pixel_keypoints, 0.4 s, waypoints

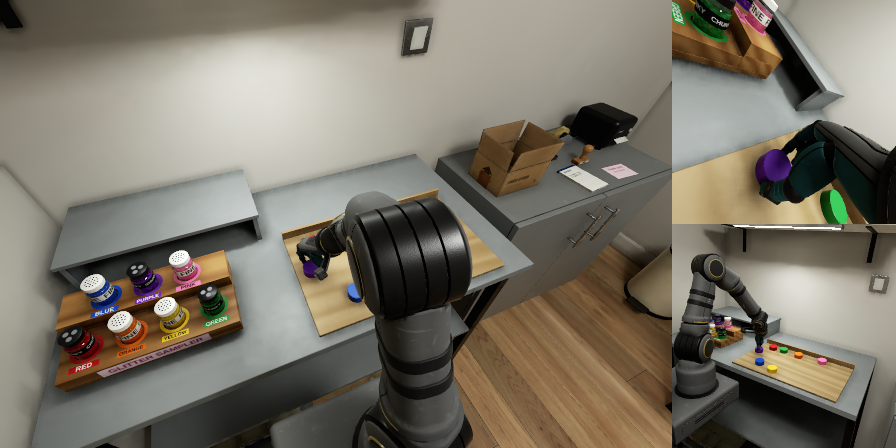R -60 102 748, 0 70 71, -75 -47 46, 25, tips 13 12 105, 13 64 106, 6 36 62. Base. Camera 1485, 0 -70 -71

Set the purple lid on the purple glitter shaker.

R426488407439551422430542412t501515498i501485498m500500495 B500500500
